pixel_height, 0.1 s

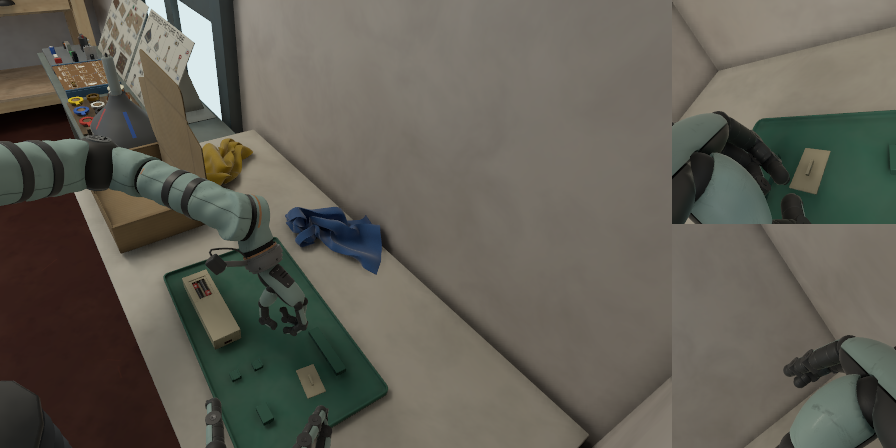R -35 388 182, 6 15 99, 100 1 -6, 81, tips 13 -10 103, 18 89 104, 3 90 105. L -49 596 418, -12 93 -34, -95 -1 31, 4, tips 14 -26 89, 15 -50 90, 5 -37 62. Base. Camera 678, 5 64 76, 100 -7 0

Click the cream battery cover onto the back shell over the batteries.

R266413290 L294344078494458500502t500501502i499497502m500500500 B500500500
